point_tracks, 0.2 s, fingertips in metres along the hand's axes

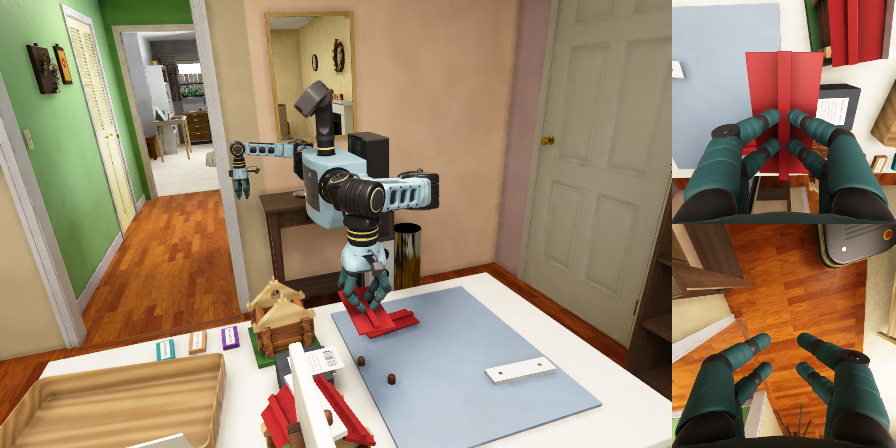R -439 -138 1867, 5 93 36, 6 36 -93, 26, tips 18 -21 131, 19 21 131, -19 22 131, -19 -21 131. L 58 157 798, 5 93 36, -97 13 -21, 6, tips 18 11 130, 19 -11 131, -19 -11 131, -19 11 131. Base. Camera 674, -5 -93 -36
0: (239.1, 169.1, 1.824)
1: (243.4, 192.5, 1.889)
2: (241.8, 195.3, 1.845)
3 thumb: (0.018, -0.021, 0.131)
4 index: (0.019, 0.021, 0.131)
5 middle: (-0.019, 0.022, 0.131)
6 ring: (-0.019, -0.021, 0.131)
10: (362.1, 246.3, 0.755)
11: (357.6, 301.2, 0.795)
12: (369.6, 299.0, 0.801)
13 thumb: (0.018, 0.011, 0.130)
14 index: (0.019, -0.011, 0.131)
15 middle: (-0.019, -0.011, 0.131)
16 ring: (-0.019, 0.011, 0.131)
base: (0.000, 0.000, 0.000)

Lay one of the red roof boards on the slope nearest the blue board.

0: (239.0, 169.3, 1.826)
1: (243.3, 192.7, 1.891)
2: (241.7, 195.5, 1.848)
5 middle: (-0.019, 0.021, 0.131)
10: (361.5, 245.2, 0.756)
11: (358.3, 299.8, 0.797)
12: (367.7, 298.1, 0.801)
13 thumb: (0.018, -0.020, 0.109)
14 index: (0.019, 0.032, 0.094)
15 middle: (-0.019, 0.032, 0.095)
16 ring: (-0.019, -0.032, 0.095)
base: (0.024, -0.033, 0.052)
